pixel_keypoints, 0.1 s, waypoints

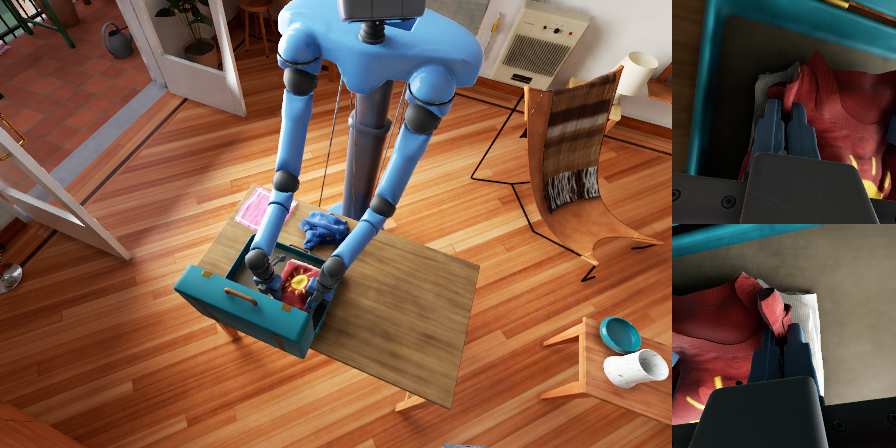R -223 267 1317, 17 65 74, -90 -20 38, 7. L -97 307 1294, -42 72 56, -88 -47 -6, 7. Base. Camera 1310, 4 -53 -85

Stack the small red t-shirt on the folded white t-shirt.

R431577501444605499435601503 L486592498469618499478625499 B500500500
